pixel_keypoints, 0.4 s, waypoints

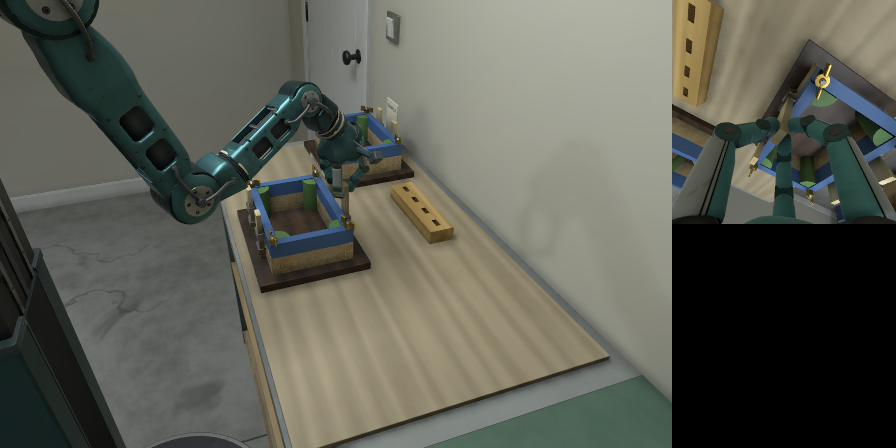R 15 -77 1073, 6 72 69, -94 27 -20, 11, tips 0 -15 151, 12 7 151, -11 7 151. Base. Camera 709, -2 -83 -56

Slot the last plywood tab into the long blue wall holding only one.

R503391513511457511502460513t500510495i495491496m502494498 B500500500
